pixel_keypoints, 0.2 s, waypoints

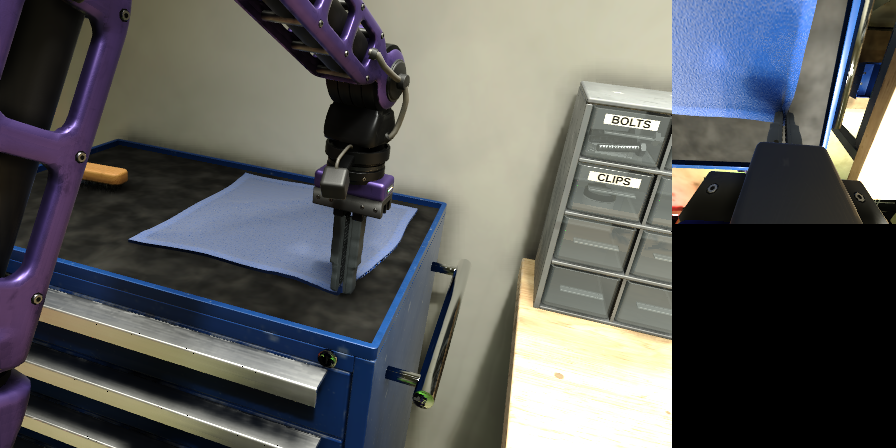R 9 69 670, -9 91 41, 92 23 -31, 4. Camera 1304, 8 -91 -40

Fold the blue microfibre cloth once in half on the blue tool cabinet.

R515446503498582501512588503
